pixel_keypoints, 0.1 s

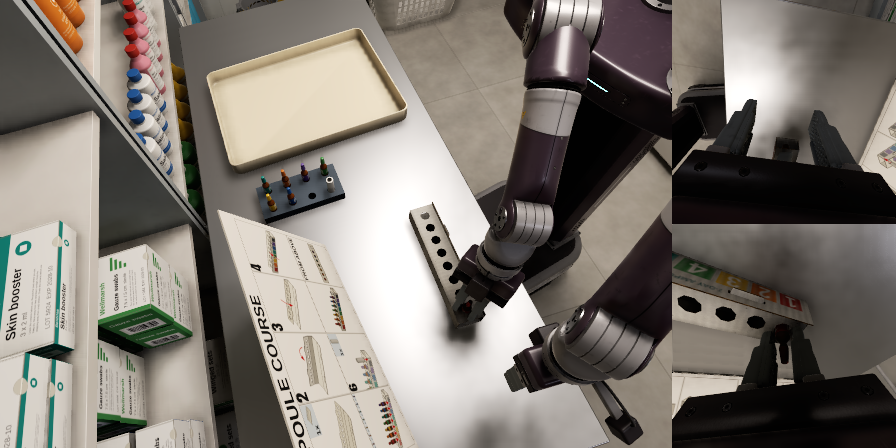R 239 152 743, -13 69 71, 76 53 -38, 21. L 301 227 615, 9 49 87, -96 26 -5, 62. Base. Camera 794, -9 -48 -87

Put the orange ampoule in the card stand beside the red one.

R658557489 L729698500 B500500500
